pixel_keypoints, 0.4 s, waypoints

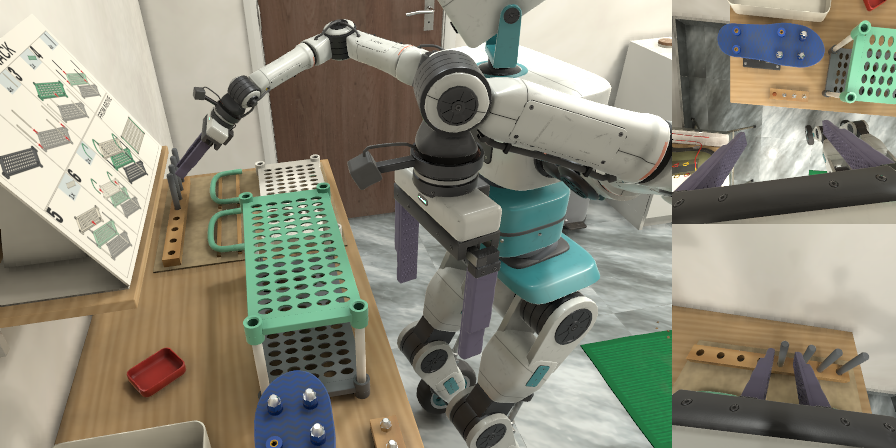R -391 -141 1397, -66 68 32, -17 -54 82, 32. L 116 95 638, 5 83 56, -39 -50 77, 128. Base. Camera 786, -5 -83 -56

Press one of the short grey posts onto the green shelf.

R369374504341432504343417504 L604492500 B500500500
